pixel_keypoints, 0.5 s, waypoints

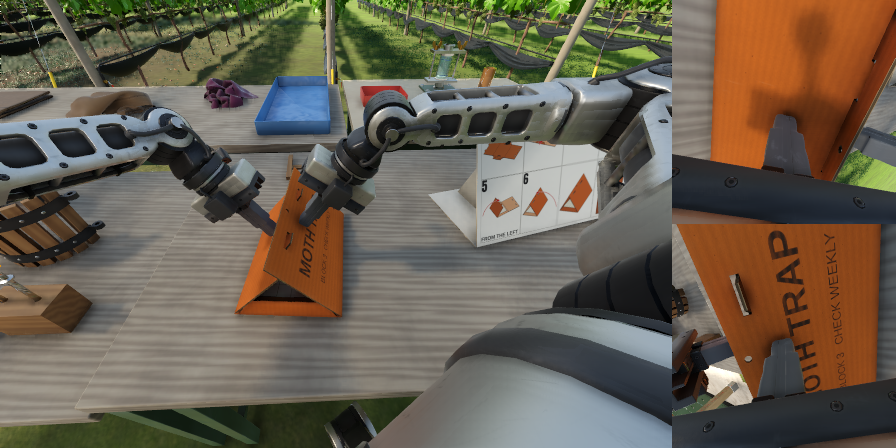R -51 -11 441, -57 58 58, 82 43 37, 0. L -121 7 459, 57 61 55, 82 -39 -41, 0. Base. Head -33 44. Camera 400, 0 -72 -69

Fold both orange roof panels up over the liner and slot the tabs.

R526379422481464448503475455 L354392404415475435399484441 B500500500 E500500
